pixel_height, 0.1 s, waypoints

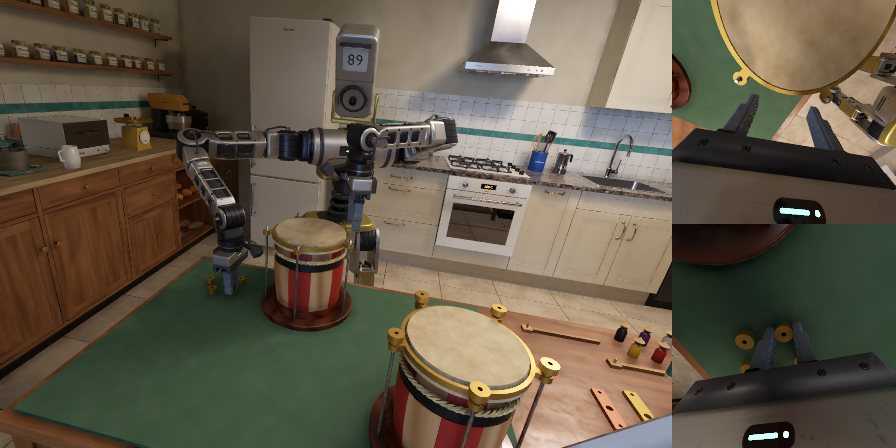R -245 542 857, 0 100 0, -20 0 -98, 24. L 73 313 850, 0 100 0, -10 0 99, 68. Base. Camera 572, 3 36 93, 100 -8 0

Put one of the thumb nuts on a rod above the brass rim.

R231273073500500500476 L368215267500500500500 B500500500
